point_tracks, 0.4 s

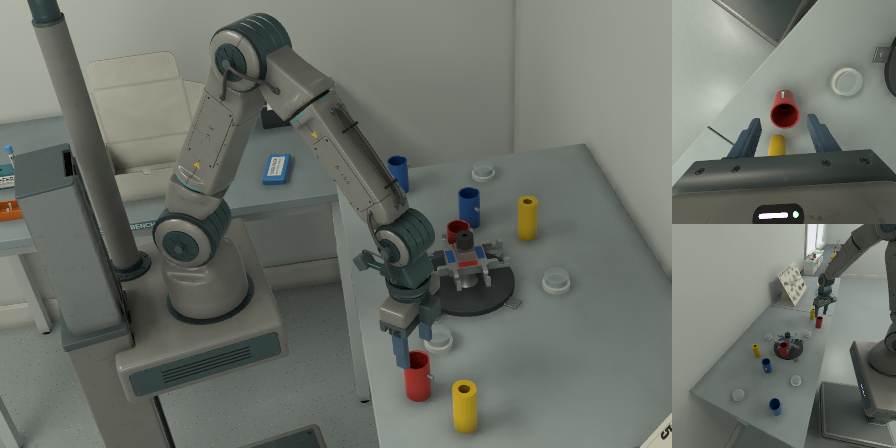R 127 198 1417, 12 80 59, 56 -54 62, 61. Base. Camera 1976, -11 -80 -60
0: (408.3, 289.7, 1.347)
1: (400.5, 361.9, 1.392)
2: (425.9, 330.2, 1.443)
base: (0.000, 0.000, 0.000)

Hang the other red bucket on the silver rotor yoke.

0: (410.1, 302.0, 1.363)
1: (401.5, 372.5, 1.410)
2: (427.4, 341.0, 1.459)
